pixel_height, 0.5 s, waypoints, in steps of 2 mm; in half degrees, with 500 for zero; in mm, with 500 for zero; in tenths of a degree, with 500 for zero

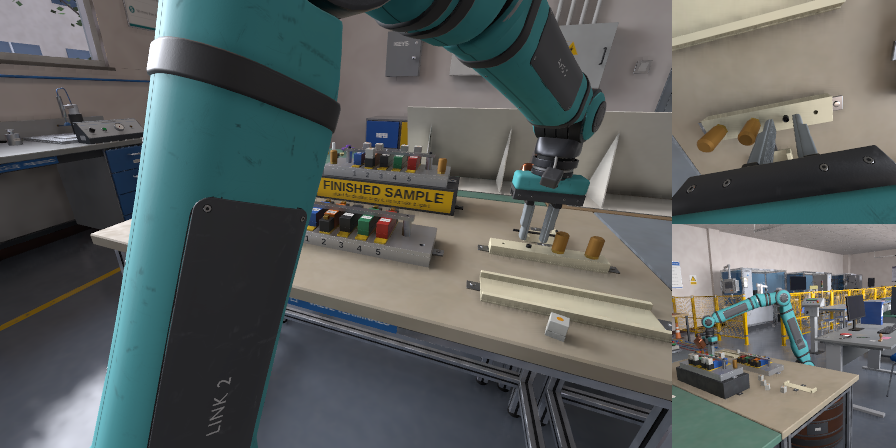R 395 257 553, 0 100 0, -93 0 36, 25. Base. Camera 1107, 0 39 92, 100 -1 0

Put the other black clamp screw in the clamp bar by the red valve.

R529241417501500501500 B500500500
